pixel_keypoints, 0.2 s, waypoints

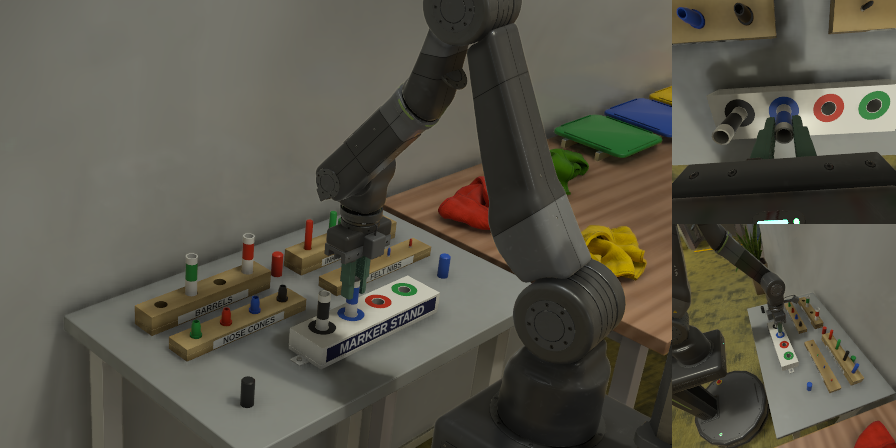R 30 107 1744, -8 89 44, 69 -27 67, 20. Base. Camera 960, 8 -89 -44

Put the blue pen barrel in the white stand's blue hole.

R523502501505603499527589504 B500500500
